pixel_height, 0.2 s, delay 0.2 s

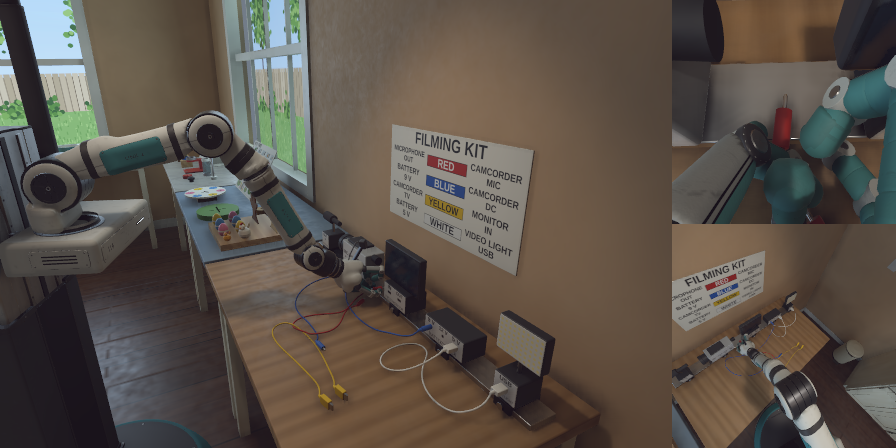R 109 617 1128, 76 56 33, -18 67 -72, 29, tips 0 24 109, 26 -8 108, 12 16 147, 16 -19 81, -19 -7 146. Base. Camera 649, -1 34 94, 100 2 0

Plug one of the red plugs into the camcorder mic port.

R372286030499508501501t500504491i500500500m500500500r497501512l500500500 B500500500
